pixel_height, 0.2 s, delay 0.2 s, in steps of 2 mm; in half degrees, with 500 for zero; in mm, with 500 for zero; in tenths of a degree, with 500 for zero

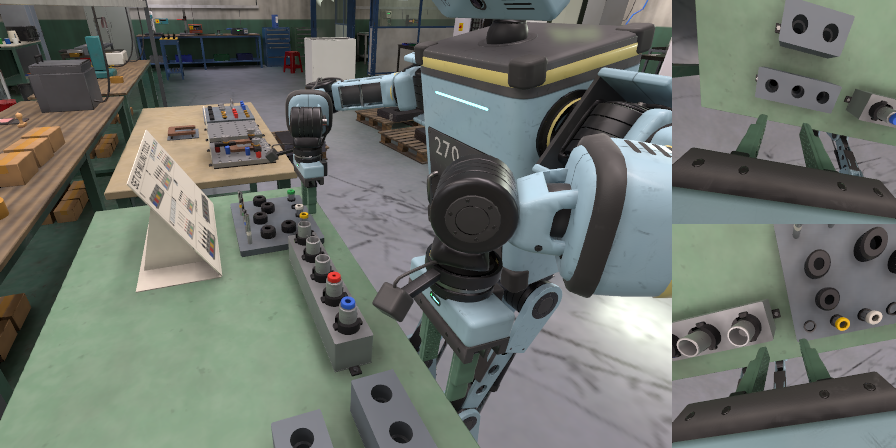R -66 435 893, 0 100 -1, -32 1 95, 43. L 122 355 309, 0 100 0, -31 0 95, 46. Base. Camera 1413, 0 48 88, 100 -1 0

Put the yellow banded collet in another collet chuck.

R304203469500500500500 L441368529500500500500 B500500500
